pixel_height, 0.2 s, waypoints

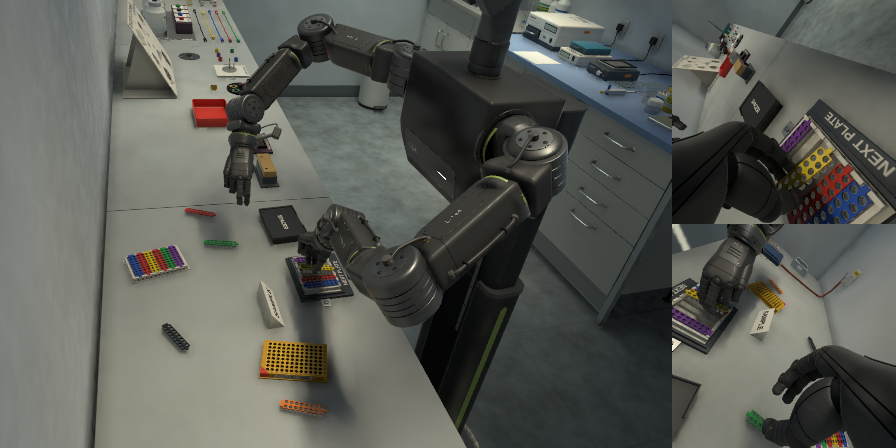R -135 683 1073, 0 100 0, 3 0 -100, 23, tips 13 22 104, 20 57 106, 5 57 105, -8 34 56, -18 33 50. L 42 768 943, -14 99 -9, 32 -4 -95, 12, tips 13 -27 104, 20 -52 105, 6 -52 105, -8 -35 47, -18 -35 43. Base. Camera 810, 7 56 82, 99 -12 0

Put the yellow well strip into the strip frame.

R243196127500500500499t500501500i500500500m500500500r500500499l500500499 L312268036500500500488t502486495i499507498m500507498r500500500l500500500 B500500500
